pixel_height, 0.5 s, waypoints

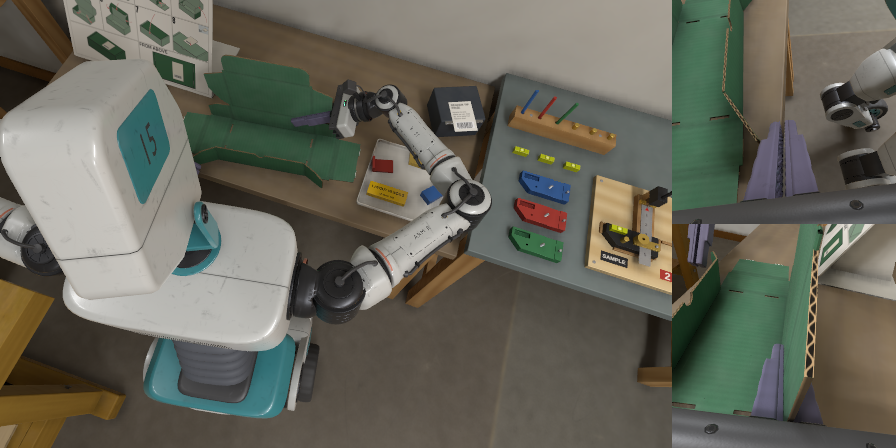R -57 878 631, -85 51 15, 18 1 98, 3. L -311 898 491, 69 71 -13, -18 0 -98, 4. Base. Camera 929, 4 93 36, 100 -5 0

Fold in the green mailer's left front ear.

R297120042501500501497 L200153030500500500540 B500500500
